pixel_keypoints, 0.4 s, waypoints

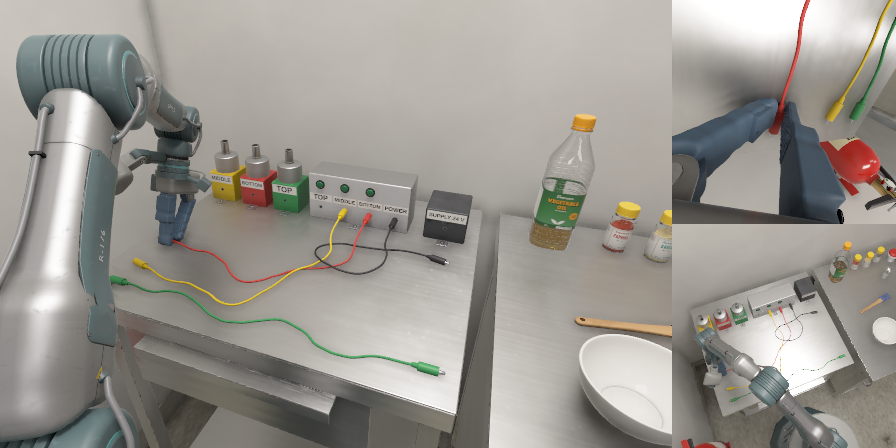R -365 33 875, -15 98 16, -39 9 -92, 10. Base. Camera 481, 0 -86 -50

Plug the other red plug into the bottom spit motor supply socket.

R346418496345499495336500507 B500500500
